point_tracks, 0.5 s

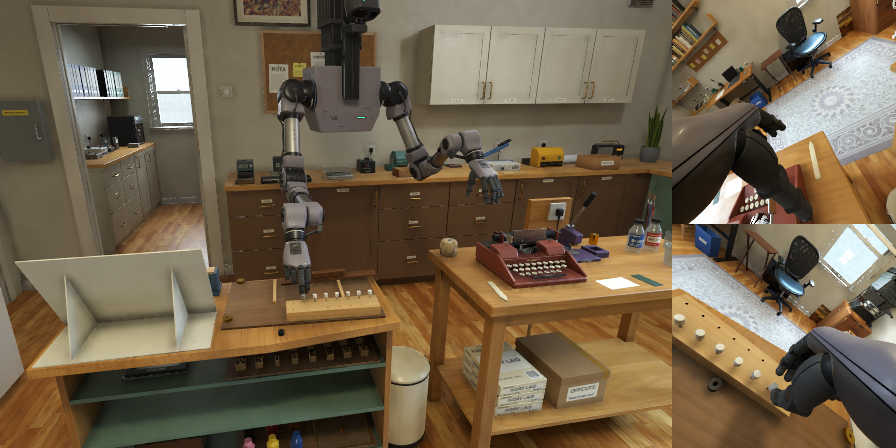R -97 189 1209, 1 95 30, 18 29 -94, 18, tips 15 30 124, 22 63 125, 5 63 125, -11 40 66, -27 38 59. L 521 -97 1472, 1 95 30, -35 -28 90, 96, tips 15 12 123, 26 -105 124, 5 -106 125, -16 -106 122, -40 -102 103. Base. Camera 1478, -1 -95 -30
0: (301.3, 248.4, 1.173)
1: (302.0, 283.0, 1.227)
2: (303.3, 288.6, 1.191)
3: (0.015, 0.030, 0.124)
4: (0.022, 0.063, 0.125)
5: (0.005, 0.063, 0.125)
6: (-0.011, 0.040, 0.066)
7: (-0.027, 0.038, 0.059)
10: (480.7, 163.8, 1.436)
11: (467.2, 193.2, 1.524)
12: (488.3, 200.2, 1.420)
13: (0.015, 0.012, 0.123)
14: (0.026, -0.105, 0.124)
15: (0.005, -0.106, 0.125)
16: (-0.016, -0.106, 0.122)
17: (-0.040, -0.102, 0.103)
base: (0.000, 0.000, 0.000)

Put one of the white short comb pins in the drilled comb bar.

0: (301.3, 254.3, 1.176)
1: (302.1, 288.9, 1.228)
2: (303.2, 293.9, 1.197)
3: (0.015, 0.033, 0.124)
4: (0.022, 0.058, 0.125)
5: (0.005, 0.059, 0.125)
6: (-0.012, 0.040, 0.065)
